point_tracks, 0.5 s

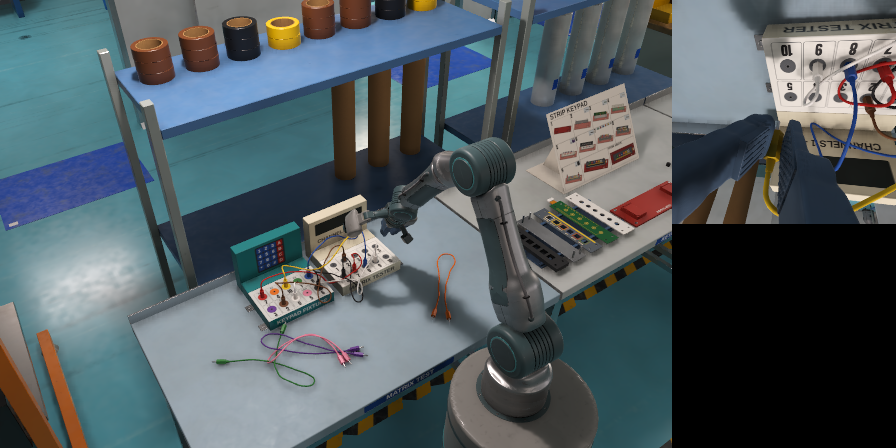R 152 20 1861, -13 31 94, -98 13 -18, 10. Base. Camera 1347, -3 -78 -63
0: (393.6, 217.0, 1.748)
1: (389.7, 228.7, 1.864)
2: (380.1, 230.1, 1.858)
base: (0.000, 0.000, 0.000)

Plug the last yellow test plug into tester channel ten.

0: (393.0, 229.3, 1.775)
1: (387.6, 240.3, 1.890)
2: (381.4, 241.2, 1.886)
